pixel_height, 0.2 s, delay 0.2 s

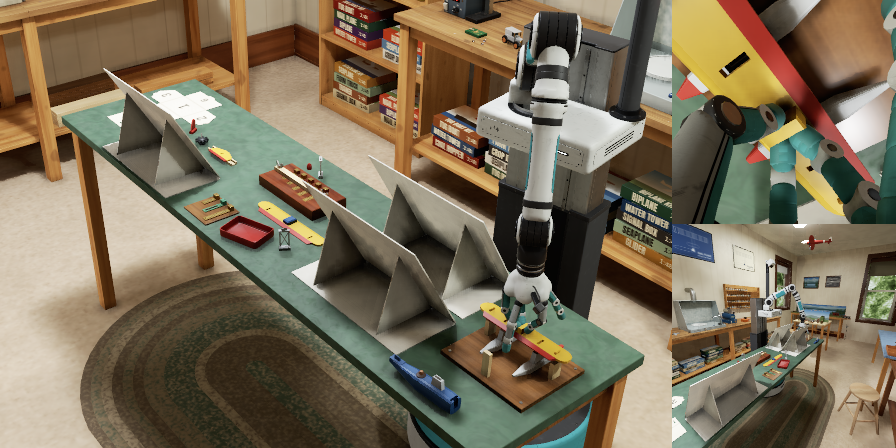R 428 1299 1648, 2 100 -2, -63 2 78, 8, tips 0 -13 146, 89 -29 146, 7 9 146, -7 9 146, -94 -31 144. Base. Camera 1395, 0 53 85, 100 0 0

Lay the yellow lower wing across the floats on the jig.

R523325092500500500502t500526481i500500500m496480488r505478487l500500500 B500500500
